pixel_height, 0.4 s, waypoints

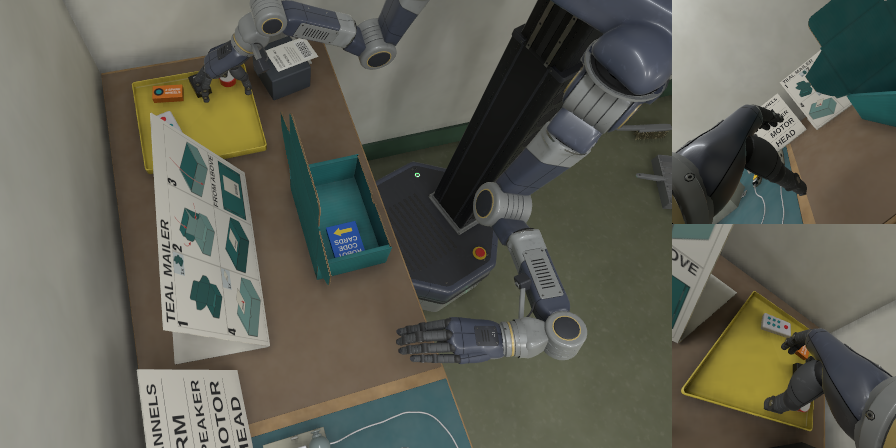R -198 958 788, 1 100 0, -98 1 -18, 83, tips 15 -2 124, 24 96 126, 7 96 125, -10 40 65, -21 39 59. L 219 918 205, -64 76 -1, 76 64 2, 96, tips 15 12 123, 21 -106 124, 4 -106 125, -13 -107 122, -28 -104 102. Base. Camera 1058, 6 90 43, 100 -6 0

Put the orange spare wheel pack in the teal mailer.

R165076084501504501501t500500500i500500500m500500500r500500500l500500499 L423338140 B500500500
